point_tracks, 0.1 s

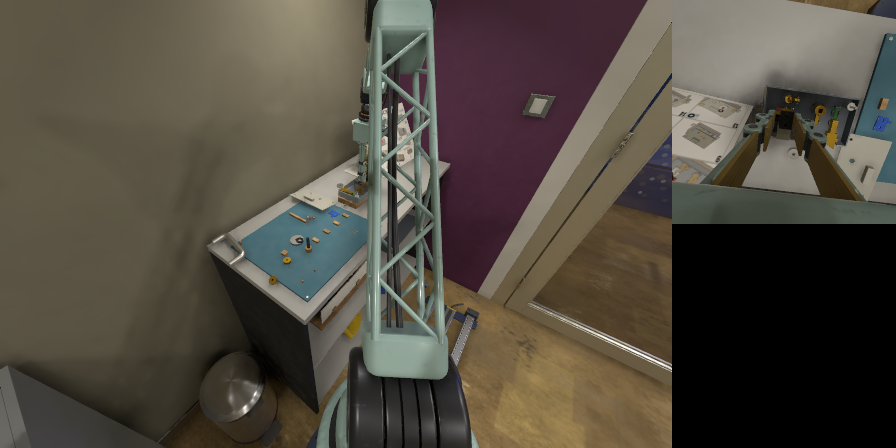R 131 -219 1131, 0 77 64, -61 50 -62, 35. Head -53 39. Camera 618, 0 -77 -63
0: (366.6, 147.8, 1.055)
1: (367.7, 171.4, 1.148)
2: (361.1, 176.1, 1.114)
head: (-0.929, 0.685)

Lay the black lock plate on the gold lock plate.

0: (366.7, 149.0, 1.058)
1: (367.4, 172.6, 1.150)
2: (361.5, 176.9, 1.119)
head: (-0.928, 0.683)
